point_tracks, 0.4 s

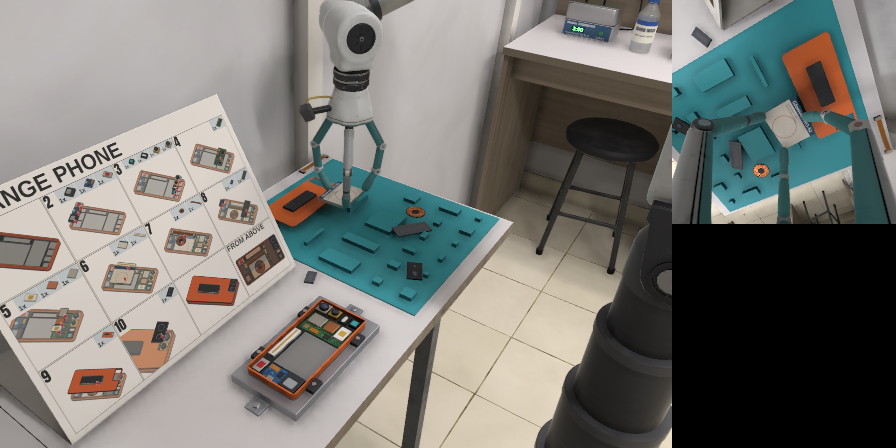R 19 -62 1099, -3 82 57, 3 -56 82, 65, tips 0 -38 199, 33 19 199, -35 20 199. Base. Camera 626, 3 -83 -56
0: (347.9, 130.0, 1.031)
1: (344.9, 201.7, 1.064)
2: (345.5, 177.9, 1.134)
3: (0.000, -0.038, 0.199)
4: (0.033, 0.019, 0.199)
5: (-0.035, 0.020, 0.199)
base: (0.000, 0.000, 0.000)

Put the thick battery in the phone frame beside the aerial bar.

0: (338.1, 162.9, 0.928)
1: (335.4, 238.5, 0.967)
2: (337.3, 214.9, 1.025)
3: (0.000, -0.026, 0.197)
4: (0.017, 0.010, 0.196)
5: (-0.019, 0.011, 0.196)
